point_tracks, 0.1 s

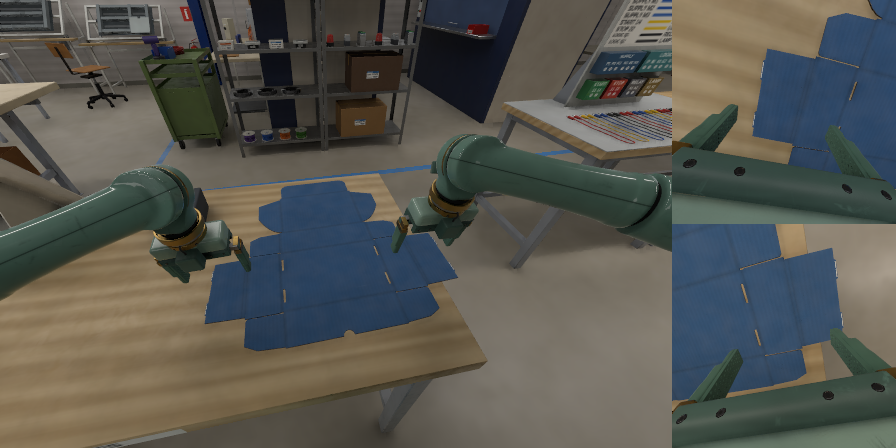R 182 39 534, -7 62 78, 98 -10 17, 110. L -238 92 506, 2 62 78, 98 -17 11, 110. Base. Head -11 42. Camera 1346, 0 -74 -67
0: (444.6, 202.8, 0.441)
1: (392.3, 245.5, 0.524)
2: (449.4, 238.2, 0.545)
10: (186.2, 233.8, 0.412)
11: (248.3, 263.3, 0.513)
12: (180.9, 275.6, 0.499)
base: (0.000, 0.000, 0.000)
head: (-0.184, 0.738)

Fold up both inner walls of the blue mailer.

0: (456.1, 197.2, 0.479)
1: (404.9, 237.3, 0.561)
2: (457.5, 231.6, 0.584)
10: (199.7, 246.9, 0.451)
11: (255.4, 270.9, 0.553)
12: (193.6, 282.8, 0.540)
head: (-0.182, 0.739)
